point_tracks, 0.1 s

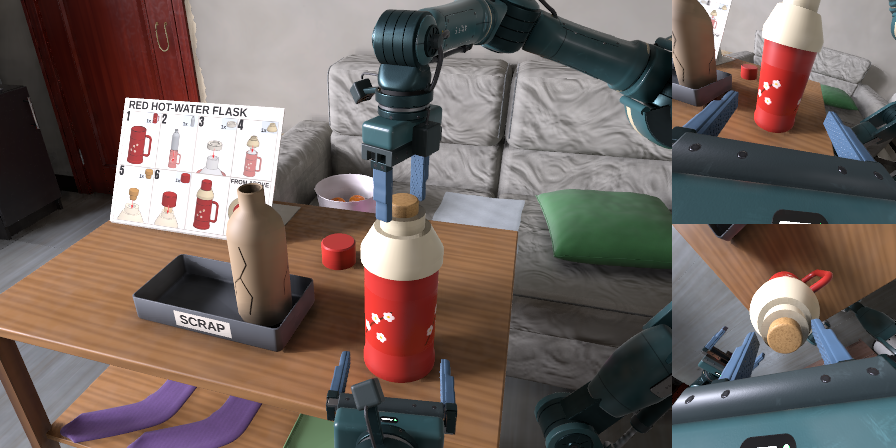R 88 -31 708, 4 87 49, 66 -39 64, 68. L 71 175 644, 16 -43 89, 99 5 -15, 110. Base. Camera 596, -4 -87 -48
0: (402.7, 112.8, 0.650)
1: (380.8, 212.2, 0.680)
2: (418.8, 188.7, 0.737)
10: (386.5, 446.4, 0.537)
11: (447.7, 371.5, 0.634)
12: (340.6, 362.1, 0.654)
base: (0.000, 0.000, 0.000)

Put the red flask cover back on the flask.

0: (402.7, 108.0, 0.647)
1: (380.8, 208.1, 0.677)
2: (418.9, 184.8, 0.734)
